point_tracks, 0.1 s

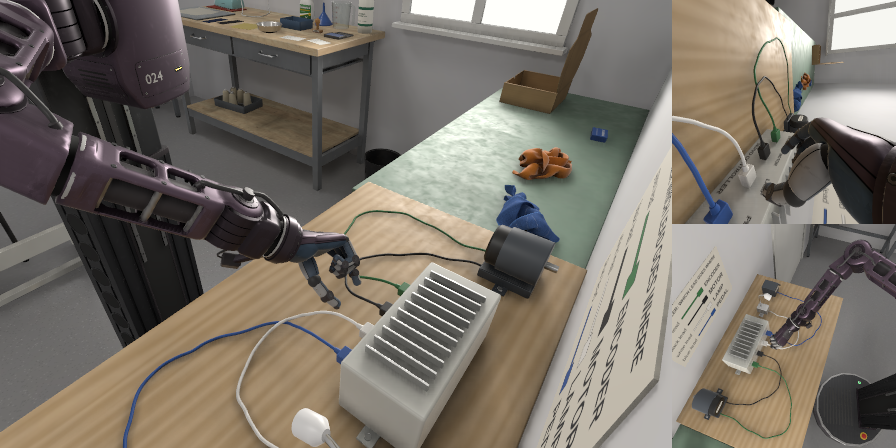R 14 97 582, 55 83 12, 55 -47 69, 27, tips 13 12 104, 13 67 105, 5 37 62, -9 35 54, -18 33 48. Camera 537, 3 -80 -59
0: (298.8, 221.1, 0.567)
1: (335.7, 298.3, 0.565)
2: (353.0, 279.5, 0.598)
3: (0.013, 0.012, 0.104)
4: (0.013, 0.067, 0.105)
5: (0.005, 0.037, 0.062)
6: (-0.009, 0.035, 0.054)
7: (-0.018, 0.033, 0.048)

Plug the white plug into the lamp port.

0: (280.5, 196.7, 0.567)
1: (317.4, 273.7, 0.566)
2: (335.4, 256.4, 0.598)
6: (-0.009, 0.034, 0.055)
7: (-0.018, 0.033, 0.049)
